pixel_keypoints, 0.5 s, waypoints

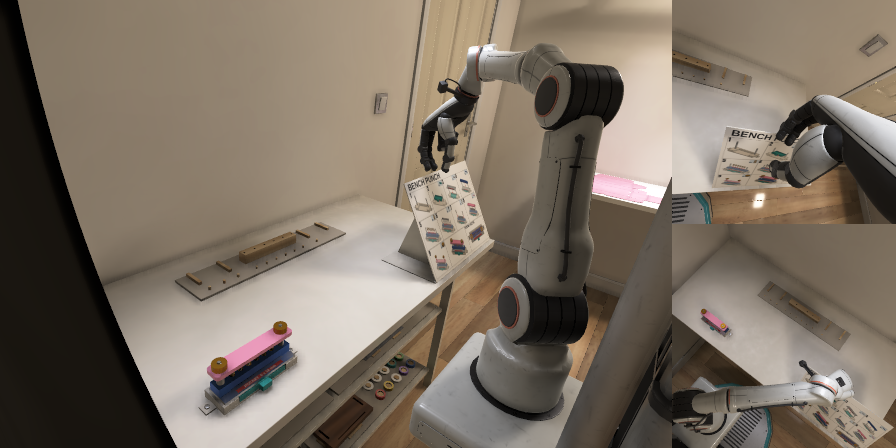R 298 -173 1158, 3 97 23, -43 -19 88, 41, tips 21 35 176, 34 98 178, 9 98 178, -14 57 93, -30 56 85. Base. Camera 1406, 7 -91 -41

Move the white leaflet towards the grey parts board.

R605333557616392562596393555t500500500i500500500m500500500l500500500 B500500500
